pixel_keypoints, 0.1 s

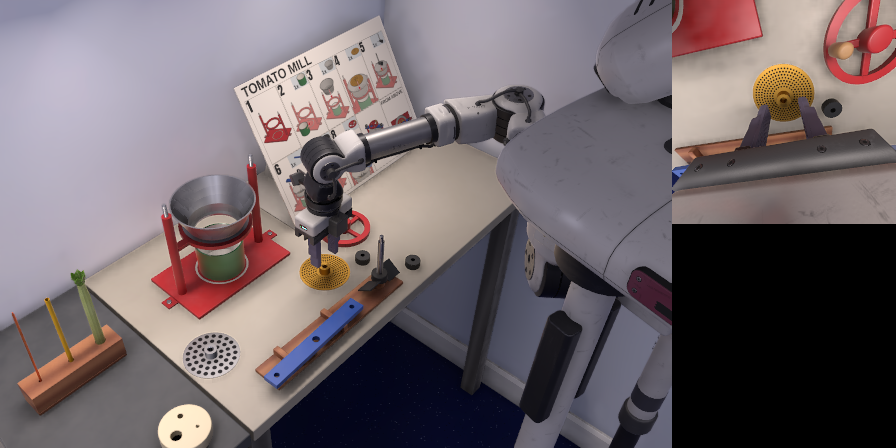R -22 57 1348, 0 75 66, 64 -51 57, 40. Base. Camera 1802, 0 -75 -66

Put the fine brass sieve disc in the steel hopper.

R487475502 B500500500
